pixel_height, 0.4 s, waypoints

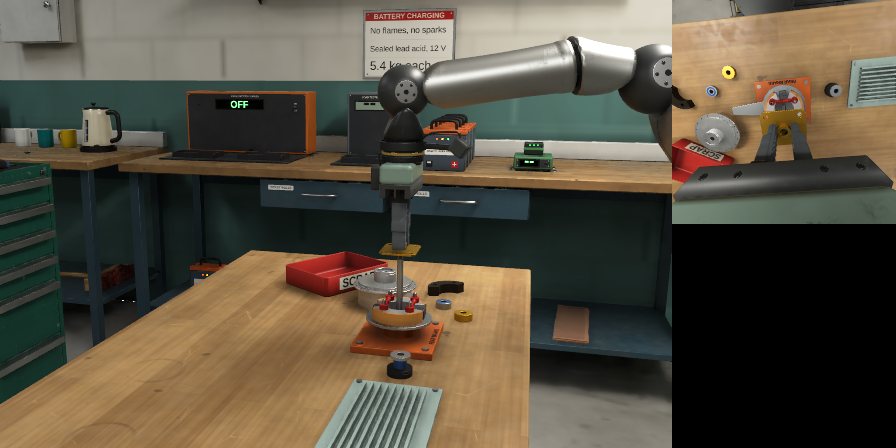R 99 243 1044, 0 100 0, -27 0 -96, 19. Camera 406, 0 21 98, 100 0 0

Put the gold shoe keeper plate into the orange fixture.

R399260130500500500481
